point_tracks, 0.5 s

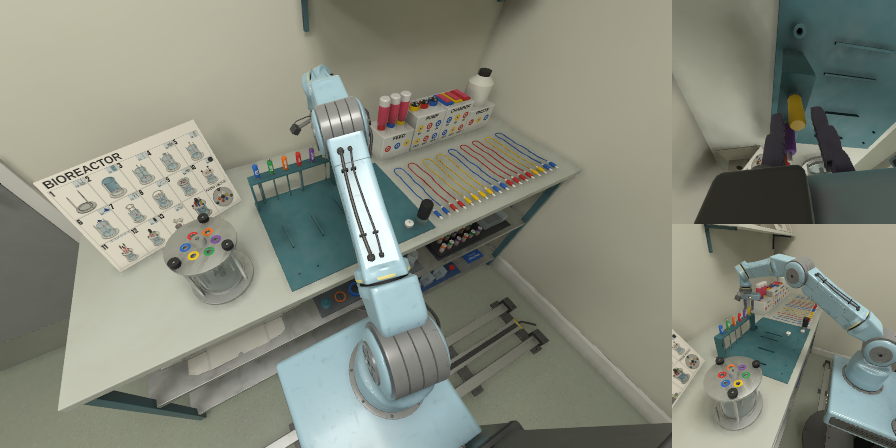R -48 -271 897, -1 63 78, 73 54 -43, 28. Base. Camera 710, 0 -63 -78
0: (319.5, 108.8, 0.803)
1: (316.0, 140.1, 0.907)
2: (325.9, 145.9, 0.887)
base: (0.000, 0.000, 0.000)

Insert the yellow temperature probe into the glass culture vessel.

0: (320.8, 113.2, 0.810)
1: (317.3, 143.8, 0.914)
2: (327.1, 149.5, 0.894)
